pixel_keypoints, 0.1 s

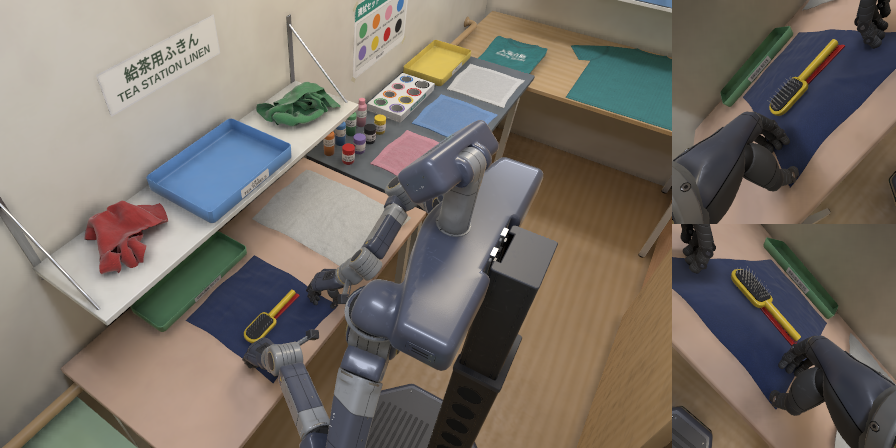R -34 232 1529, 0 69 72, -94 -24 23, 36, tips 15 21 125, 21 72 125, 4 72 125, -12 73 122, -28 75 109. L -178 379 1388, 0 70 72, 65 55 -53, 36, tips 15 -21 125, 21 -72 125, 4 -72 125, -13 -73 122, -28 -75 109. Base. Camera 1279, 0 -69 -72

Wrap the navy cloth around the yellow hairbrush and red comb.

R487579501497620500477612501t500500500i500500500m500500500r500500500l500500500 L429674501438719503428701499t500500500i500501500m500500500r500500500l500500500
